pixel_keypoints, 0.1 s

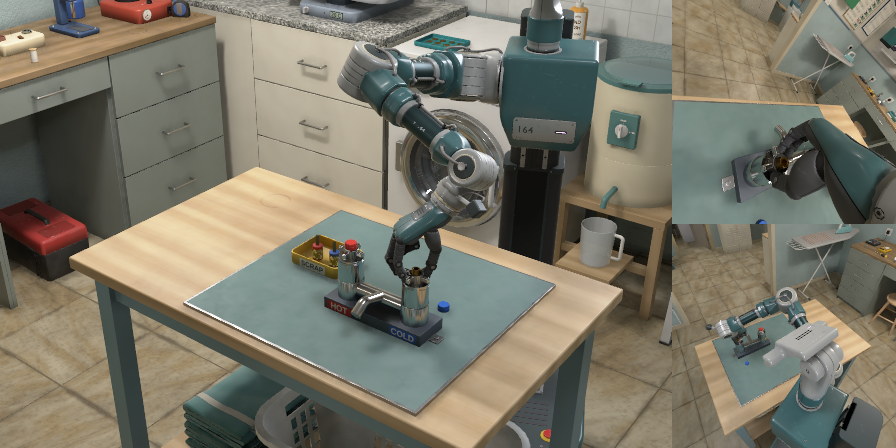R 146 91 1671, 2 88 47, -99 8 -10, 26, tips 16 25 124, 23 66 126, 6 66 125, -10 43 56, -22 41 51. Base. Camera 1001, -1 -88 -47

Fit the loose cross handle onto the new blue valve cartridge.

R578487500585571500568573500t501500500i500499500m500499500r500500500l500500500
